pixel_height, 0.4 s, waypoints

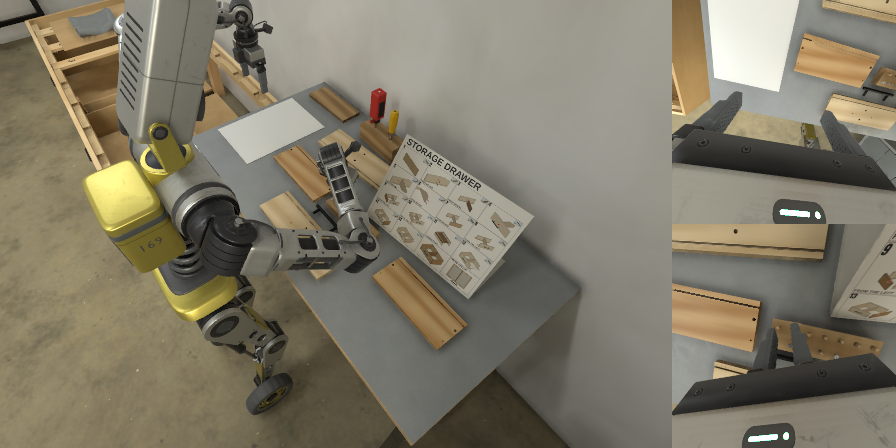R 22 888 819, 16 92 35, 87 4 -50, 20. L -261 687 1085, 0 100 -1, 60 -1 -80, 110. Base. Camera 1001, 0 80 60, 100 0 0

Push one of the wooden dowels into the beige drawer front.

R339187076498491496500 L253079315500500500500
